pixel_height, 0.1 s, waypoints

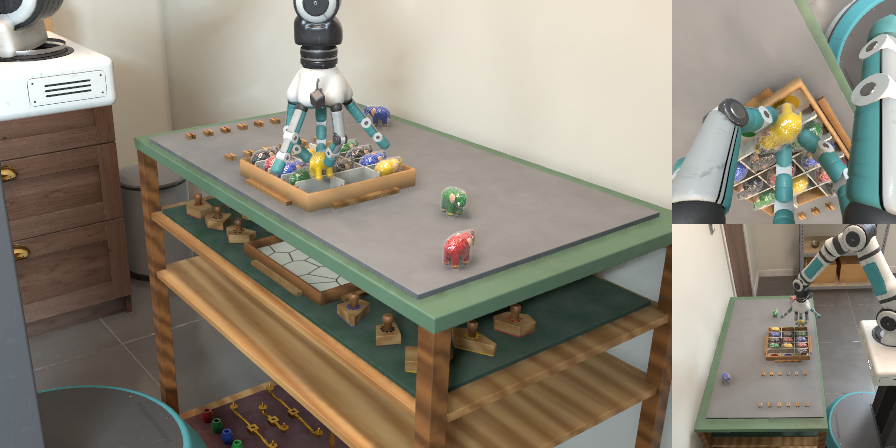R -27 424 1333, 1 100 0, -58 1 82, 30, tips 0 -24 147, 104 -33 137, 14 18 147, -14 19 147, -106 -35 135. Base. Camera 522, 0 38 92, 100 0 0

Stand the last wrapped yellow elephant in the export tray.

R316168072501489501486t500503498i503499497m500497499r501498499l499499499 B500500500
